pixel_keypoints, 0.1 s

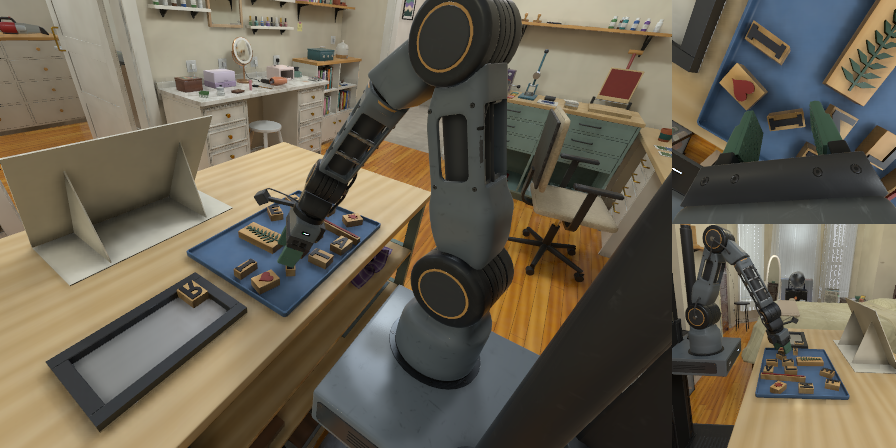R -109 59 715, -48 76 43, -14 -55 82, 58. Base. Camera 1351, 8 -83 -55

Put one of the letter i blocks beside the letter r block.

R475482507 B500500500
